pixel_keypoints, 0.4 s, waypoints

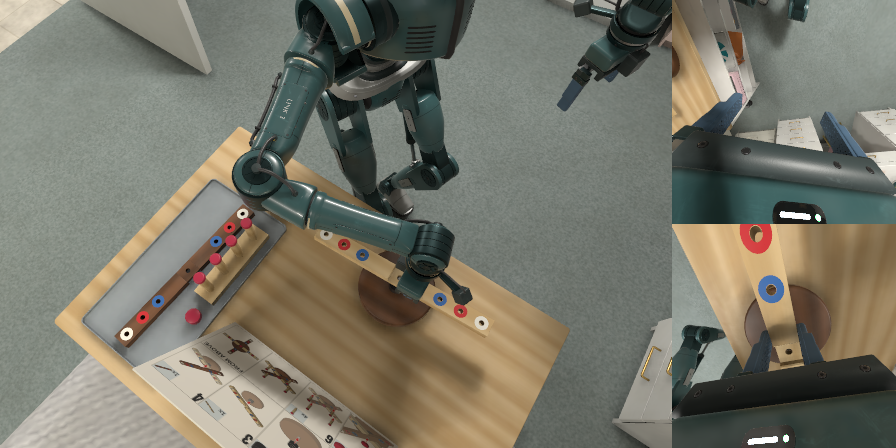R 159 123 889, 3 41 91, -53 78 -33, 36. L 470 -253 817, 2 40 91, 83 -52 21, 110. Base. Camera 965, -2 -40 -91

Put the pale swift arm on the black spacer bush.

R585562506581576504571603508 L787221500 B500500500
